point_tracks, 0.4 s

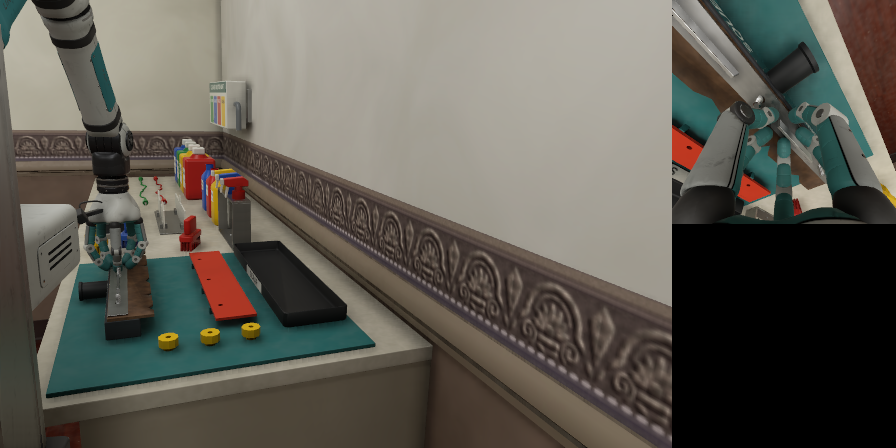R -454 79 1089, -3 97 23, -37 -23 90, 31, tips 0 -24 147, 22 -7 147, 13 19 147, -14 19 147, -22 -7 147. Camera 411, 3 -97 -23
0: (113.2, 204.4, 1.062)
1: (116.8, 264.6, 1.066)
2: (117.0, 257.4, 1.113)
3: (0.000, -0.024, 0.147)
4: (0.022, -0.007, 0.147)
5: (0.013, 0.019, 0.147)
6: (-0.014, 0.019, 0.147)
7: (-0.022, -0.007, 0.147)

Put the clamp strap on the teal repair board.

0: (113.2, 204.4, 1.062)
1: (116.8, 263.6, 1.073)
2: (116.9, 258.3, 1.107)
3: (0.000, -0.016, 0.147)
4: (0.015, -0.005, 0.147)
5: (0.009, 0.013, 0.147)
6: (-0.009, 0.013, 0.147)
7: (-0.015, -0.005, 0.147)
